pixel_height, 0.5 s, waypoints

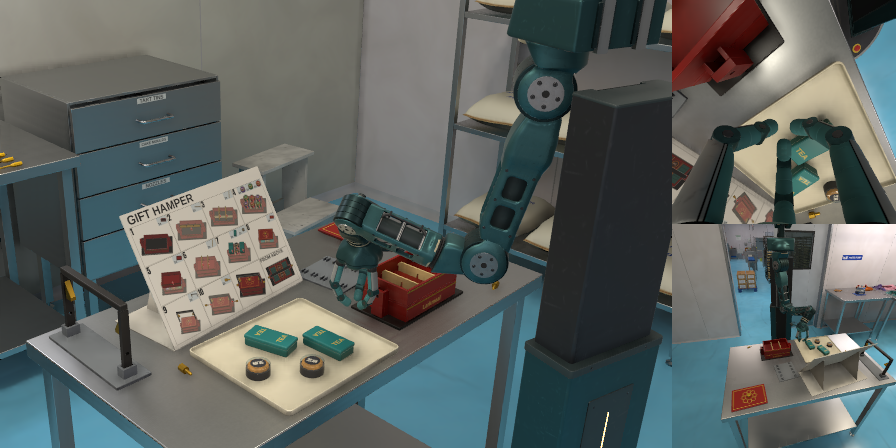R 74 846 1554, -2 100 4, -31 3 -95, 18, tips 0 -17 152, 15 9 152, -15 9 152. Base. Camera 936, 2 40 92, 100 -4 0

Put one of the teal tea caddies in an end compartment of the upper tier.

R345310075495489497501t500500500i500500499m500500500
